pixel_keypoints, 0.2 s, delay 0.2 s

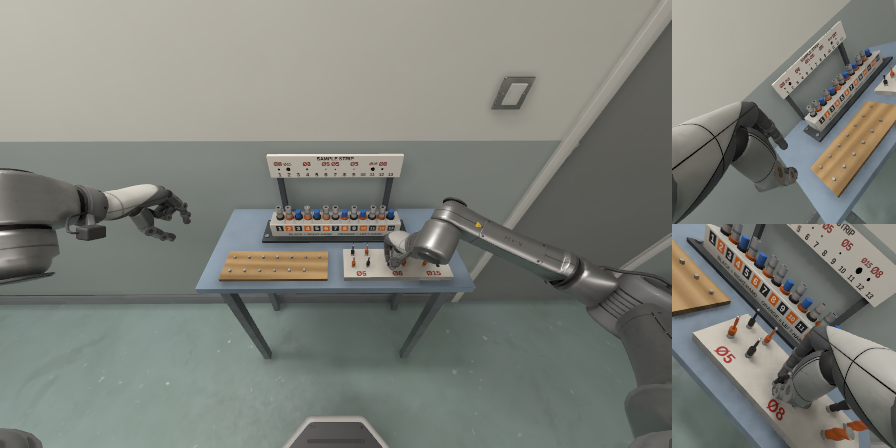R 166 116 695, 0 71 70, -27 -68 69, 2, tips 16 37 134, 17 62 135, 7 48 80, -11 43 71. L -361 7 517, 7 57 82, -33 79 -53, 18, tips 15 -27 134, 17 -75 136, 7 -47 80, -11 -44 71. Base. Head 0 43. Camera 593, 0 -72 -69

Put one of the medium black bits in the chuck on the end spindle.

R561509485554553491552548483t501510497i502489496m500500495r500500495 L301449500335515497349492504t500500500i500500500m500500500r500500500 B500500500 E500499
